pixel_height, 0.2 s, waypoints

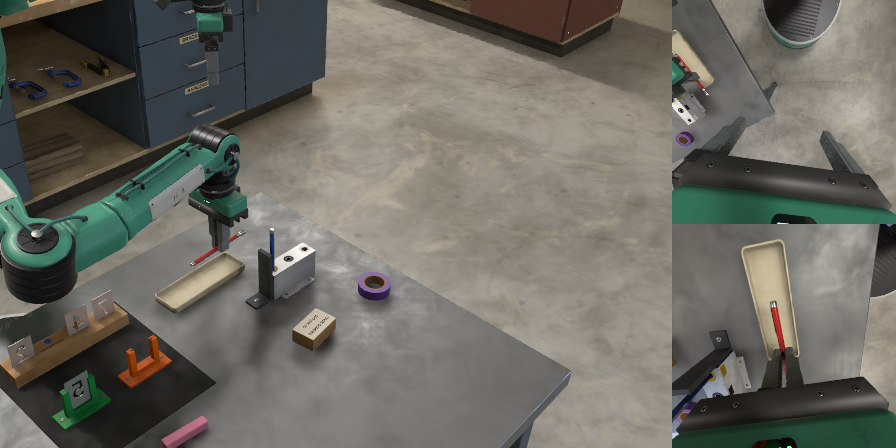R -183 918 1207, 1 100 -1, -77 1 64, 7. L -224 687 1494, 0 100 0, -18 0 98, 110. Camera 983, 2 58 81, 100 -4 0

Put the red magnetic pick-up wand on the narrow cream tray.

R204255060498496501493 L211065295500500500500
